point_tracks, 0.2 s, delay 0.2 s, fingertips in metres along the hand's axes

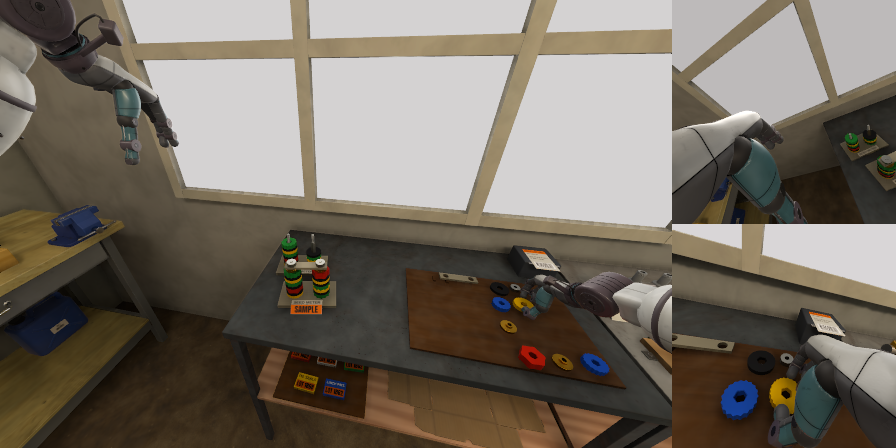R 617 266 801, -26 74 62, 48 -46 75, 29, tips 24 25 134, 24 93 136, 9 54 93. L -399 -168 530, 0 85 52, 7 52 -85, 119, tips 22 14 152, 30 -130 154, 6 -130 154. Base. Camera 661, 0 -86 -52
0: (551.7, 282.3, 0.727)
1: (523.0, 309.1, 0.783)
2: (521.6, 298.7, 0.819)
3 thumb: (0.024, 0.025, 0.134)
4 index: (0.024, 0.093, 0.136)
5 middle: (0.009, 0.054, 0.093)
10: (127.2, 82.2, 0.467)
11: (131.1, 154.8, 0.470)
12: (168.1, 138.8, 0.589)
13 thumb: (0.022, 0.014, 0.152)
14 index: (0.030, -0.130, 0.154)
15 middle: (0.006, -0.130, 0.154)
base: (0.000, 0.000, 0.000)

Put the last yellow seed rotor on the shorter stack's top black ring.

0: (551.7, 282.1, 0.727)
1: (522.8, 307.4, 0.788)
2: (521.8, 300.2, 0.813)
3 thumb: (0.024, 0.028, 0.135)
4 index: (0.025, 0.087, 0.135)
5 middle: (0.009, 0.054, 0.087)
10: (127.3, 82.3, 0.467)
11: (131.2, 154.8, 0.470)
12: (168.2, 138.8, 0.589)
